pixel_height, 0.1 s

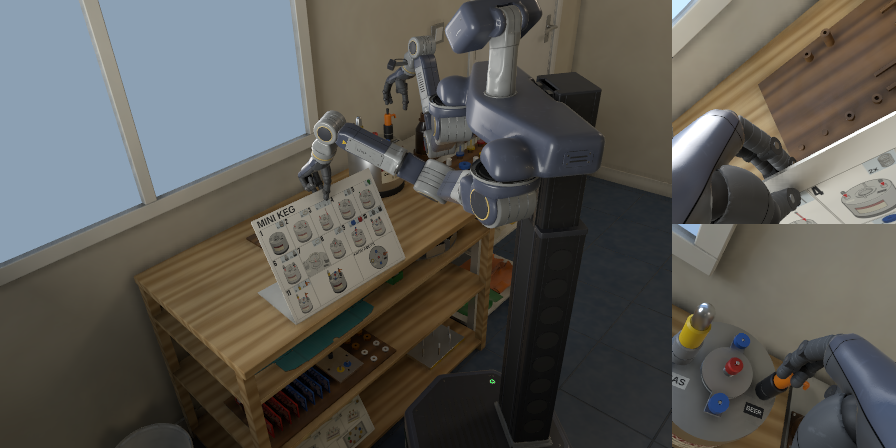R 157 637 1809, 0 100 0, -56 0 83, 70, tips 14 5 124, 24 89 125, 6 90 125, -10 40 66, -22 39 59. L -96 729 1350, 15 98 -15, 70 -21 -68, 0, tips 15 -41 123, 24 -52 125, 7 -53 125, -10 -42 56, -22 -41 51. Base. Camera 979, -4 52 85, 100 8 0

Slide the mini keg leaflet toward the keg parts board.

R396103342t500500500i500500500m500500500l500500500 L334189250500501500501t506465479i494518491m497521488r500500500l500500500 B500500500
